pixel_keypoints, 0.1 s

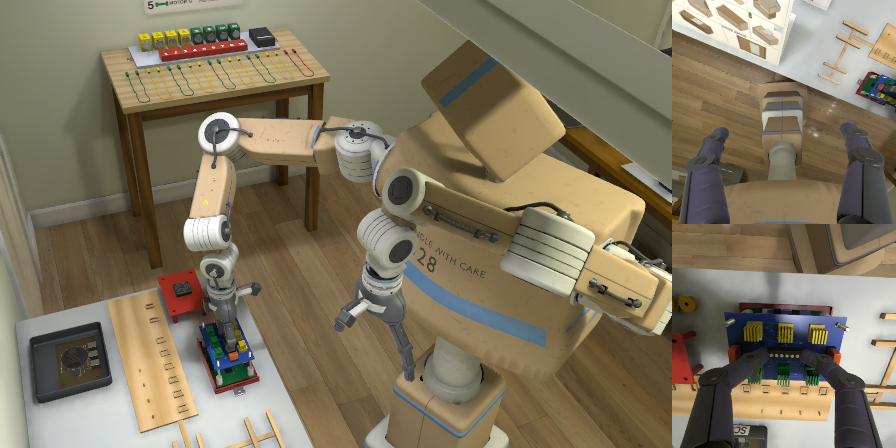R -249 256 1561, -5 78 63, 41 59 -70, 34, tips 0 -25 146, 0 26 146. L 62 203 1132, -5 78 62, -74 -45 50, 126, tips 0 75 146, 0 -74 147. Base. Camera 2095, 5 -78 -62

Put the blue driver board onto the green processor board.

R386614503387661499392680506t500516495i500476491 L543605500503649500572721500 B500500500
